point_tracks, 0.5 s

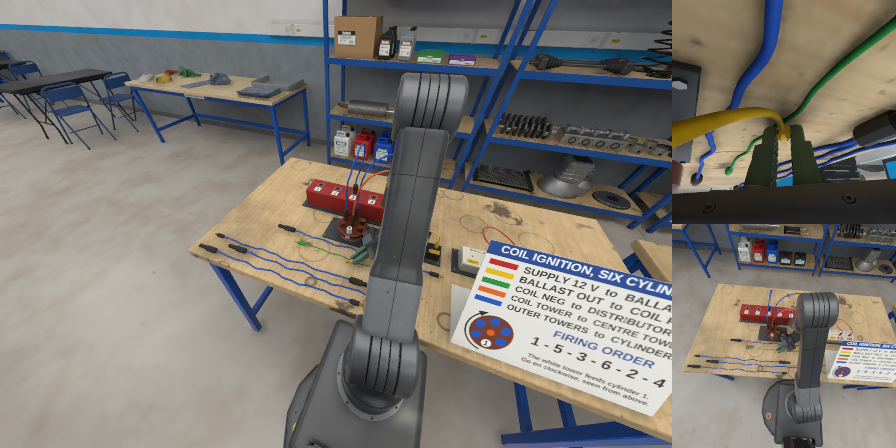R 67 124 789, -67 59 45, 13 69 -71, 11. Base. Head 22 44. Camera 658, 0 -72 -70
0: (380.1, 239.3, 0.735)
1: (353.3, 254.8, 0.799)
2: (354.9, 261.8, 0.778)
base: (0.000, 0.000, 0.000)
head: (0.377, 0.772)

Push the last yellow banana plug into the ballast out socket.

0: (384.8, 233.0, 0.719)
1: (357.3, 250.4, 0.780)
2: (358.5, 255.0, 0.766)
